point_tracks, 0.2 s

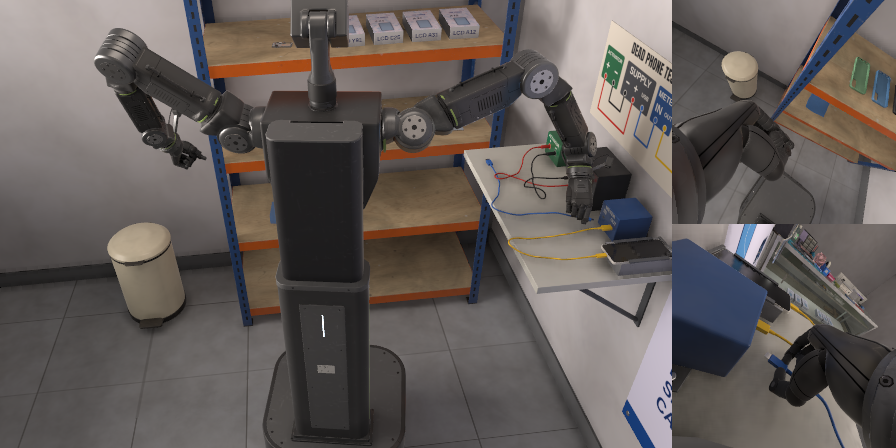R 655 -8 1624, 10 83 54, -20 55 -81, 2, tips 17 29 89, 15 47 91, 6 38 52, -9 35 47, -18 35 43. L -390 -193 1787, 82 33 47, 53 -14 -84, 0, tips 18 -37 68, 15 -40 105, 5 -37 63, -8 -33 56, -19 -32 50. Base. Camera 1026, -4 -80 -60
0: (586.4, 181.0, 1.559)
1: (580.1, 218.0, 1.633)
2: (581.1, 222.4, 1.615)
3: (0.017, 0.029, 0.089)
4: (0.015, 0.047, 0.091)
5: (0.006, 0.038, 0.052)
6: (-0.009, 0.035, 0.047)
7: (-0.018, 0.035, 0.043)
10: (163.1, 141.4, 1.731)
11: (203.3, 156.5, 1.778)
12: (200.9, 158.1, 1.795)
13: (0.018, -0.037, 0.068)
14: (0.015, -0.040, 0.105)
15: (0.005, -0.037, 0.063)
16: (-0.008, -0.033, 0.056)
17: (-0.019, -0.032, 0.050)
base: (0.000, 0.000, 0.000)

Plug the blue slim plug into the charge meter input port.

0: (585.3, 181.0, 1.559)
1: (581.7, 218.6, 1.629)
2: (583.2, 222.6, 1.613)
3: (0.017, 0.038, 0.085)
4: (0.017, 0.037, 0.085)
10: (163.1, 141.4, 1.731)
11: (203.3, 156.5, 1.778)
12: (201.0, 158.1, 1.795)
16: (-0.008, -0.034, 0.056)
17: (-0.019, -0.032, 0.051)
